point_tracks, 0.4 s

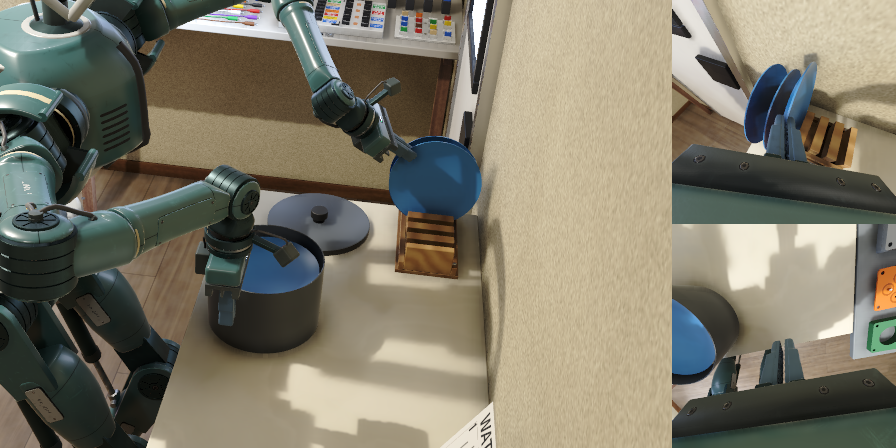R -158 130 1389, -9 82 56, -8 55 -83, 5. L 137 -135 1822, 68 39 62, 18 73 -66, 2. Base. Camera 1081, 8 -82 -56
0: (228.6, 245.6, 1.322)
1: (227.6, 307.6, 1.400)
2: (224.6, 318.4, 1.379)
10: (365.3, 123.1, 1.748)
11: (408.6, 155.8, 1.815)
12: (405.9, 147.8, 1.829)
base: (0.000, 0.000, 0.000)

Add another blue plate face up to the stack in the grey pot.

0: (227.6, 245.4, 1.322)
1: (227.0, 306.8, 1.400)
2: (223.7, 318.7, 1.378)
10: (354.2, 83.8, 1.692)
11: (395.8, 128.1, 1.750)
12: (393.9, 122.3, 1.765)
